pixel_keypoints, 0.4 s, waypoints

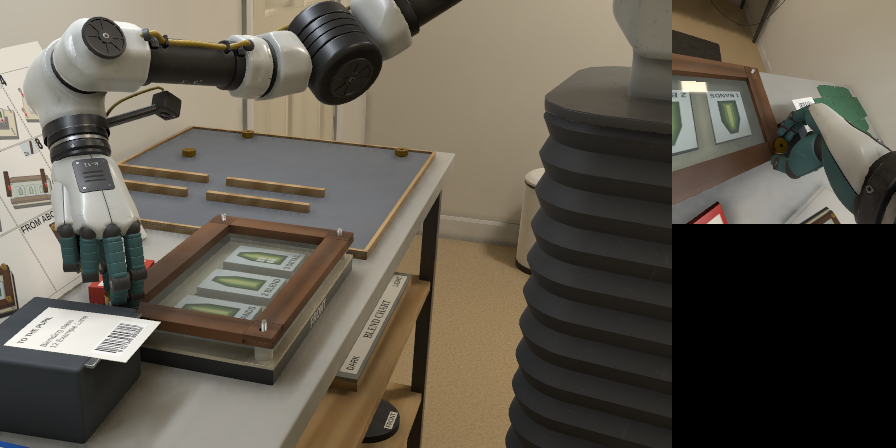R -224 68 836, -4 94 34, 48 32 -82, 31, tips 15 23 124, 24 70 126, 6 70 125, -9 40 65, -21 39 59. Base. Camera 434, 3 -94 -35

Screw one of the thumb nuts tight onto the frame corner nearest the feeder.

R275433497277588494287612504t500504500i500492500m500493500r500500500l500500500 B500500500
